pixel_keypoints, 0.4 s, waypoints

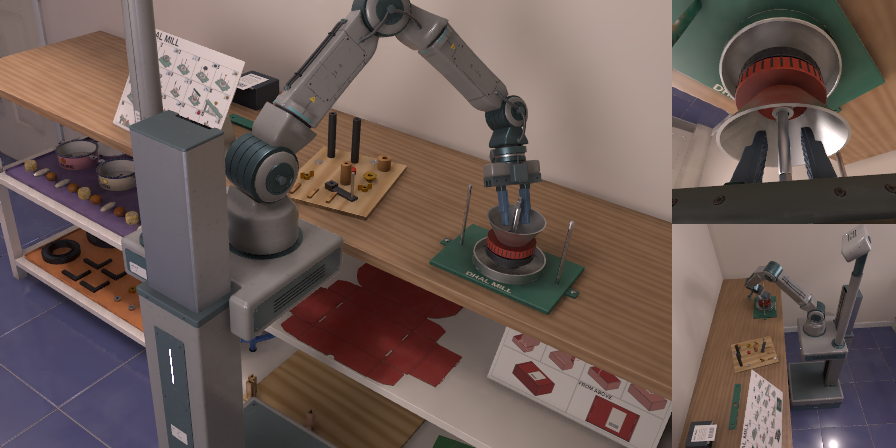R 381 -10 1548, 9 100 0, 97 -9 21, 34. Base. Camera 929, 4 -84 -53

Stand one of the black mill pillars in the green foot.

R670342480661430484686428482 B500500500
